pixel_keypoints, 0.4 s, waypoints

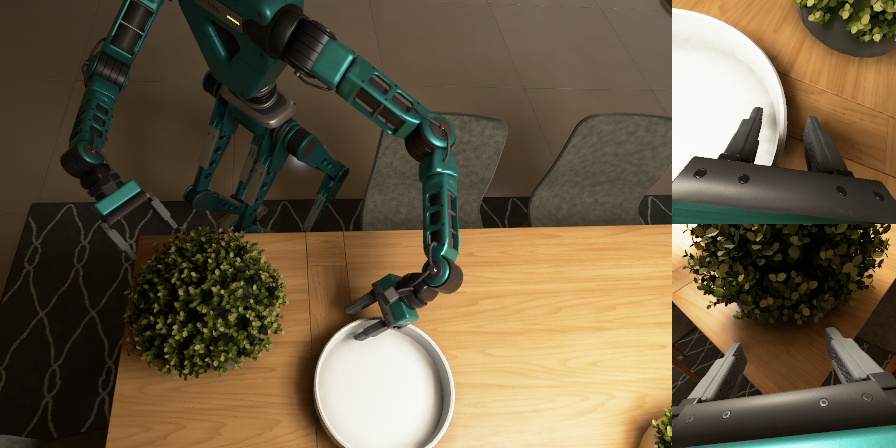R -392 32 983, 58 78 24, -61 61 -51, 94. L 44 203 952, -74 52 43, -30 -82 48, 49. Camera 1711, 9 -53 -84

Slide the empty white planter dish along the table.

R277454500 L567606500518635490523655510
